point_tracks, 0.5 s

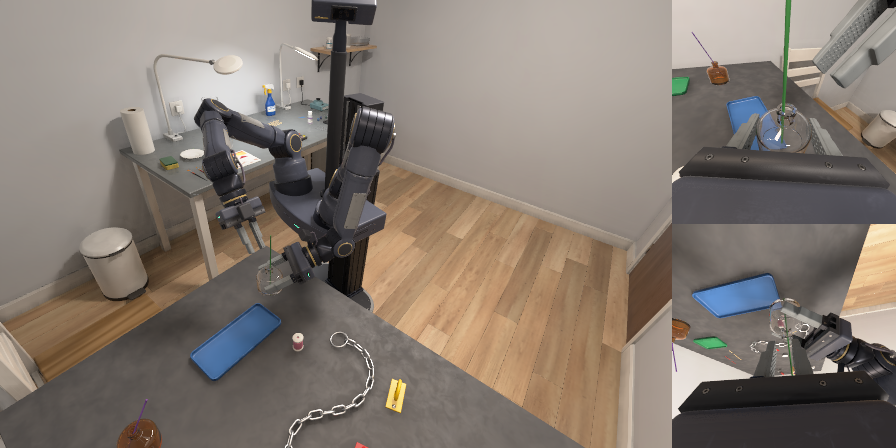R -212 60 857, 37 92 14, 72 -38 58, 22. L -188 147 878, -89 44 -11, -37 -57 73, 69. Base. Camera 774, 6 -81 -59
0: (236.0, 203.4, 0.840)
1: (247.8, 249.0, 0.844)
2: (261.5, 242.4, 0.869)
10: (305.7, 257.3, 0.892)
11: (262.2, 266.2, 0.911)
12: (269.4, 289.3, 0.846)
base: (0.000, 0.000, 0.000)

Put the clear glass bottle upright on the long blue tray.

0: (215.0, 180.7, 0.849)
1: (221.9, 227.9, 0.845)
2: (245.5, 218.0, 0.886)
10: (305.7, 257.2, 0.891)
11: (262.6, 267.3, 0.907)
12: (269.0, 287.8, 0.849)
